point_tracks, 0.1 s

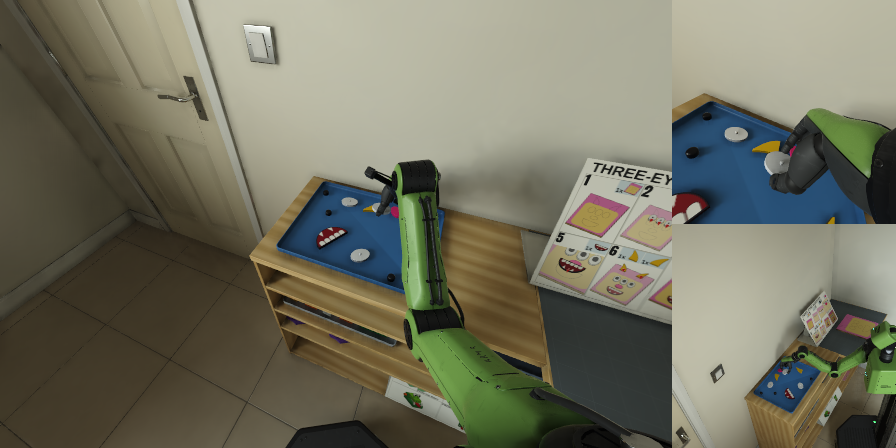R 128 -50 704, -25 58 77, 39 -67 63, 22, tips 15 20 124, 15 69 125, 6 44 67, -10 41 60. Base. Head -7 46. Camera 550, 0 -70 -72
0: (401.1, 172.9, 0.612)
1: (379.2, 209.5, 0.691)
2: (383.4, 200.1, 0.718)
3: (0.015, 0.020, 0.124)
4: (0.015, 0.069, 0.125)
5: (0.006, 0.044, 0.067)
6: (-0.010, 0.041, 0.060)
base: (0.000, 0.000, 0.000)
head: (-0.116, 0.799)

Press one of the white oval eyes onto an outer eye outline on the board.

0: (419.8, 169.8, 0.575)
1: (395.3, 205.9, 0.663)
2: (398.8, 199.7, 0.679)
3: (0.015, 0.025, 0.124)
4: (0.015, 0.064, 0.124)
5: (0.006, 0.044, 0.068)
